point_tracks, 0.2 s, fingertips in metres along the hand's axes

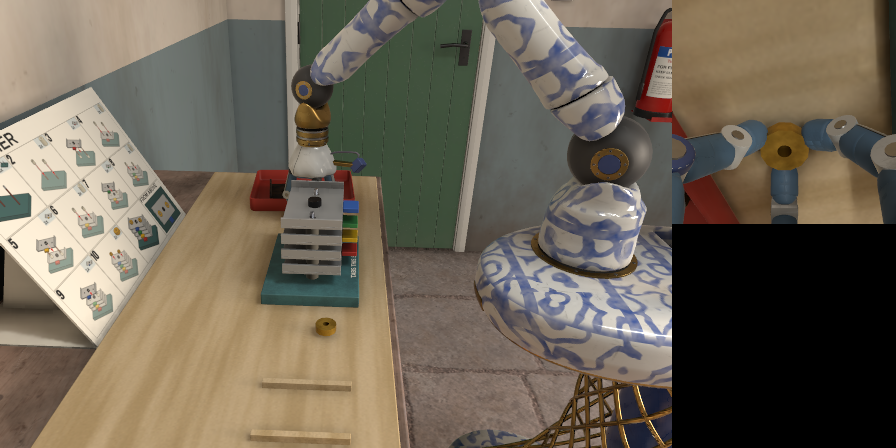R -47 -17 1037, -2 90 44, -72 30 -63, 24, tips 0 -20 146, 18 10 146, -17 10 146. Base. Camera 487, 2 -89 -45
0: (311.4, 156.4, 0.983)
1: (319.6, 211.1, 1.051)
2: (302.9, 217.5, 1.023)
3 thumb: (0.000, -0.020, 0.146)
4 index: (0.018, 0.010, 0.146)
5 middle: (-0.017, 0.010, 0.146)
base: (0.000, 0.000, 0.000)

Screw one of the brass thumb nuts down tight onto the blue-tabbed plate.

0: (311.1, 141.8, 0.969)
1: (315.5, 198.8, 1.033)
2: (306.7, 203.7, 1.012)
3 thumb: (0.000, -0.014, 0.144)
4 index: (0.012, 0.007, 0.143)
5 middle: (-0.009, 0.005, 0.143)
